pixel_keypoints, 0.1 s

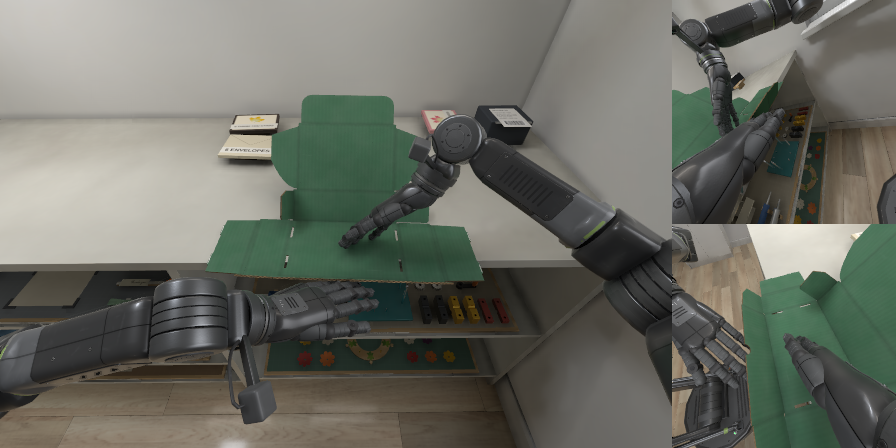R 94 64 512, -2 100 6, -77 -5 64, 29, tips 55 104 75, 27 144 97, 5 152 103, -14 146 96, -39 121 88. L -21 185 457, 17 69 70, -80 51 -31, 29, tips 55 -104 74, 27 -144 97, 5 -153 102, -17 -145 98, -38 -119 90. Base. Head 0 36. Camera 1274, 0 -71 -71

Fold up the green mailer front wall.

R552461534566565510540561519t501501499i500499500m500501499r474490505l500502497 L470581513476663503498635504t500500500i500501500m500500500r500500499l498495491 B500500500 E501500
